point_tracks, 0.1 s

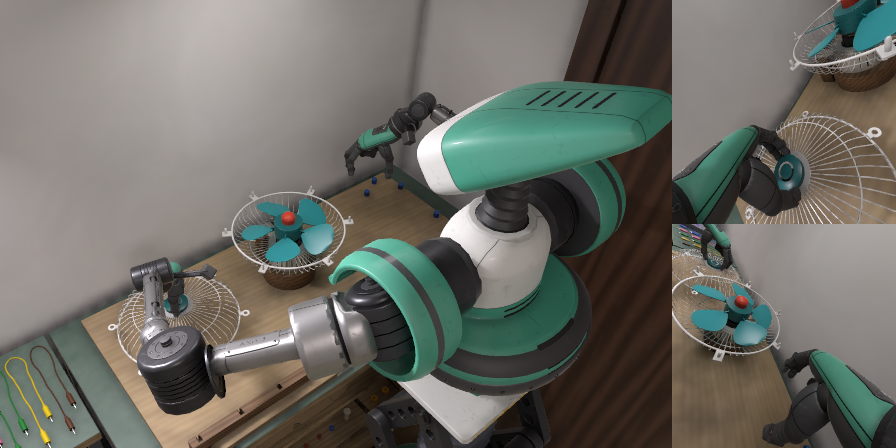R 84 -131 1541, -5 75 66, -98 -16 11, 76, tips 15 1 124, 24 92 125, 6 92 125, -10 40 66, -21 39 60. L -352 169 1357, -4 74 67, 16 66 -73, 46, tips 15 -16 124, 24 -77 125, 6 -78 125, -10 -42 57, -22 -41 51. Base. Camera 1159, 4 -74 -67
0: (372.9, 130.1, 1.461)
1: (387.8, 173.7, 1.535)
2: (349.8, 168.0, 1.546)
3: (0.015, 0.001, 0.124)
4: (0.024, 0.092, 0.125)
5: (0.006, 0.092, 0.125)
6: (-0.010, 0.040, 0.066)
7: (-0.021, 0.039, 0.060)
10: (167.5, 261.4, 1.277)
11: (174.9, 311.2, 1.332)
12: (175.7, 288.5, 1.381)
13: (0.015, -0.016, 0.124)
14: (0.024, -0.077, 0.125)
15: (0.006, -0.078, 0.125)
16: (-0.010, -0.042, 0.057)
17: (-0.022, -0.041, 0.051)
base: (0.000, 0.000, 0.000)

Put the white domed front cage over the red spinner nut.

0: (373.1, 130.1, 1.461)
1: (388.1, 173.7, 1.535)
2: (349.9, 167.9, 1.546)
3: (0.015, 0.000, 0.124)
4: (0.024, 0.093, 0.125)
7: (-0.021, 0.039, 0.059)
10: (164.8, 246.7, 1.250)
11: (172.6, 295.6, 1.311)
12: (173.4, 278.0, 1.348)
13: (0.016, -0.026, 0.123)
14: (0.023, -0.073, 0.124)
15: (0.006, -0.073, 0.124)
16: (-0.011, -0.042, 0.057)
17: (-0.021, -0.041, 0.051)
